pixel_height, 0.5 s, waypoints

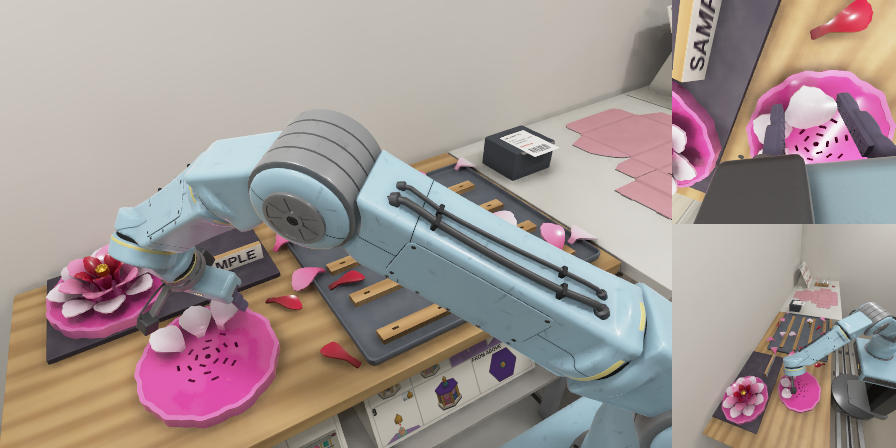R -248 545 567, 18 92 35, 91 -2 -42, 52. Base. Camera 615, -5 59 81, 100 8 0

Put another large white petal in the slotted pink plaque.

R213297064500500500492 B500501500
